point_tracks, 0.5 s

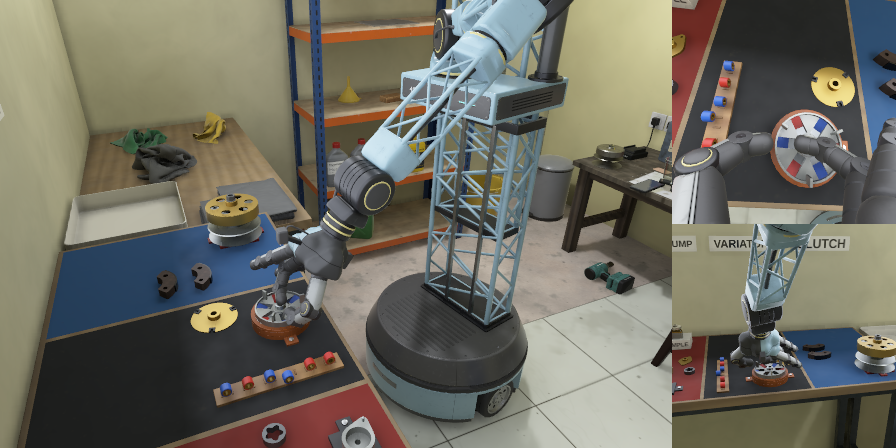R -98 159 890, -53 82 22, -39 -46 79, 24, tips 0 -25 158, 30 124 157, 0 22 160, -30 125 157. Camera 616, -2 -88 -47
0: (316.1, 256.8, 0.864)
1: (286.1, 316.0, 0.872)
2: (278.9, 301.6, 0.907)
3: (0.000, -0.025, 0.158)
4: (0.030, 0.124, 0.157)
5: (0.000, 0.022, 0.160)
6: (-0.030, 0.125, 0.157)

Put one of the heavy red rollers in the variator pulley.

0: (344.3, 290.3, 0.781)
1: (304.5, 346.3, 0.808)
2: (298.8, 326.2, 0.841)
3: (0.000, -0.025, 0.157)
5: (0.000, 0.023, 0.160)
